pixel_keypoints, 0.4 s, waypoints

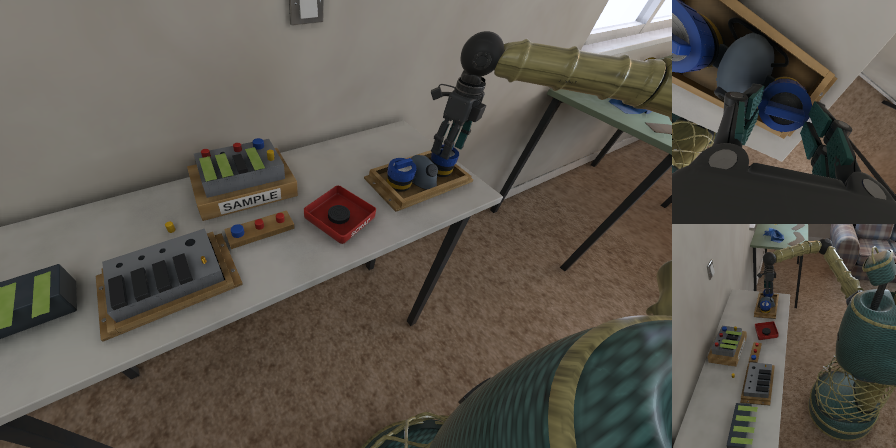R 305 -213 867, -6 68 73, 70 -50 51, 61. Base. Camera 568, 5 -68 -73

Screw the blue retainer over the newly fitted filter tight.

R626318501615395493606369509
